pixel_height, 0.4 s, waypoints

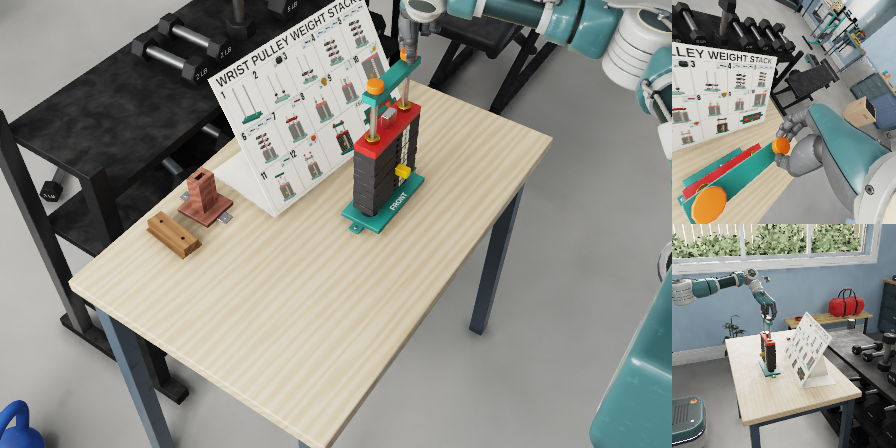R 127 782 1103, -1 100 0, 7 0 100, 21, tips 11 29 124, 24 64 125, 6 66 125, -10 43 56, -22 41 51. Base. Camera 1108, 0 75 67, 100 0 0

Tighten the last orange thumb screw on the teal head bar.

R407050326500522500485t512525491i498490497m500488495r500500500l500500500 B500500500
